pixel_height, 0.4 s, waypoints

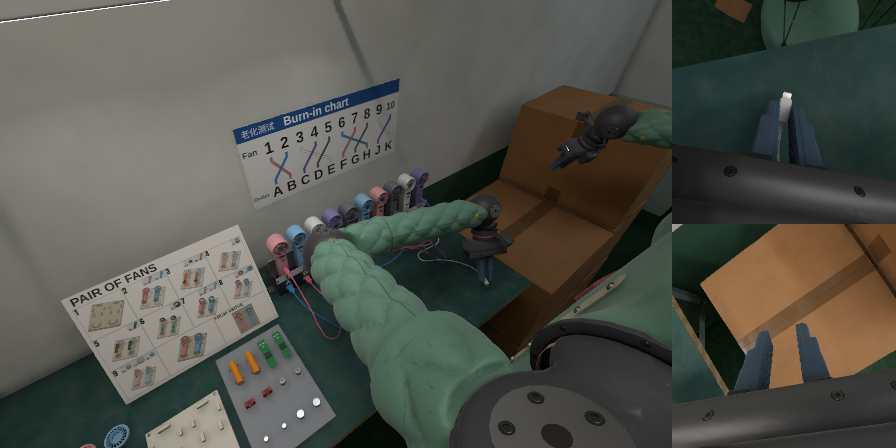R 683 588 915, -12 88 45, 97 0 25, 25. L 406 792 638, 8 88 -46, -99 0 -16, 11. Base. Camera 842, -4 66 75, 100 5 0

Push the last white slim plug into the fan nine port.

R558164254500500500500 L497279079500560500489 B500500500
